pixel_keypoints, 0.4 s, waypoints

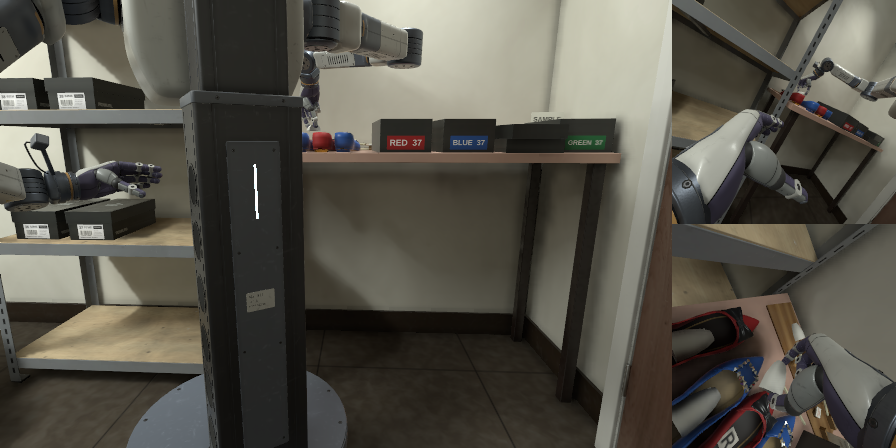R -84 -346 1345, 28 94 20, -38 -8 92, 33, tips 15 14 124, 15 78 125, 6 45 63, -10 42 56, -22 42 51. L -425 -96 866, 95 19 23, 10 53 -84, 96, tips 15 12 123, 21 -106 124, 4 -106 125, -13 -107 122, -28 -104 102. Base. Camera 854, 0 -98 -21

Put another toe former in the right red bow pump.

R477303447486355438487358431t501512499i501487498m500500500r500502499l501500500 L255418500
